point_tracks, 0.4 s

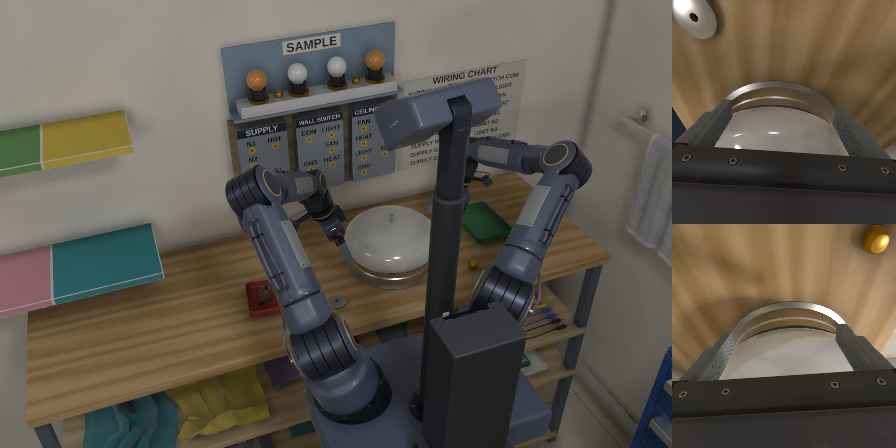R 292 -11 1852, -29 83 47, 30 55 -78, 110. L 9 56 1775, 34 69 64, -37 -53 76, 110. Base. Camera 2042, -3 -81 -58
0: (455.4, 182.2, 1.796)
1: (429.6, 206.9, 1.903)
2: (449.2, 232.0, 1.801)
10: (322.9, 212.7, 1.698)
11: (329.7, 230.7, 1.824)
12: (347.8, 257.6, 1.726)
base: (0.000, 0.000, 0.000)

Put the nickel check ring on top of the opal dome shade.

0: (466.3, 195.7, 1.750)
1: (458.4, 220.9, 1.859)
2: (449.8, 238.5, 1.794)
10: (332.1, 230.7, 1.646)
11: (319.8, 259.3, 1.745)
12: (353.5, 267.4, 1.713)
